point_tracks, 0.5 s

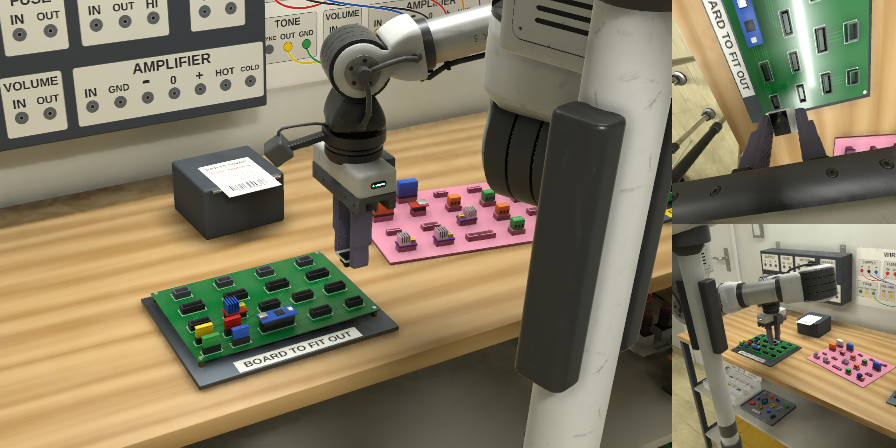R 18 29 1104, -1 88 47, -46 -42 78, 27. Base. Camera 628, 2 -88 -47
0: (352.6, 152.4, 1.047)
1: (360.1, 257.7, 1.086)
2: (341.0, 239.6, 1.122)
base: (0.000, 0.000, 0.000)

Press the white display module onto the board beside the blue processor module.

0: (320.7, 181.0, 1.029)
1: (324.1, 281.5, 1.077)
2: (315.8, 273.3, 1.093)
